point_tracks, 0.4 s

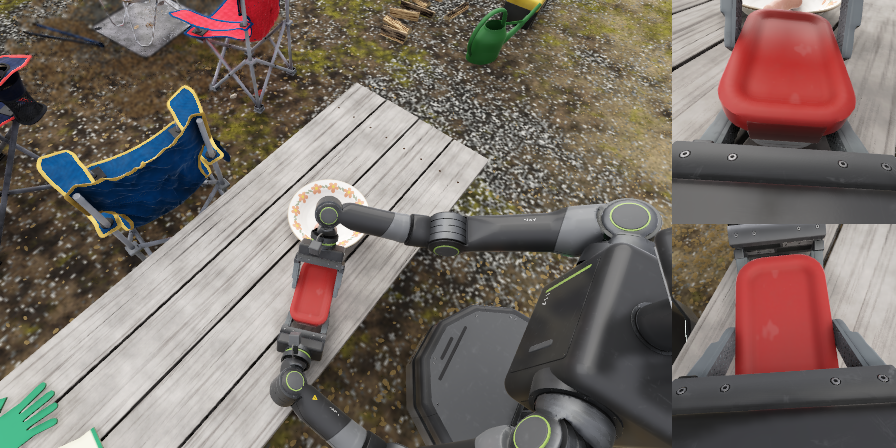R -54 165 957, -18 94 31, -98 -21 7, 97. L -67 231 970, 18 -60 78, 98 21 -6, 78. Camera 1455, 4 -48 -88
0: (322.0, 244.1, 0.920)
1: (336.2, 291.5, 0.953)
2: (292.4, 281.6, 0.961)
10: (297.8, 350.8, 0.876)
11: (327.6, 315.2, 0.967)
12: (291.5, 306.9, 0.973)

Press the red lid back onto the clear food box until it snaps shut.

0: (322.2, 247.3, 0.936)
1: (334.5, 293.2, 0.970)
2: (295.0, 284.2, 0.977)
10: (298.0, 349.8, 0.877)
11: (326.5, 314.1, 0.968)
12: (293.4, 306.3, 0.974)
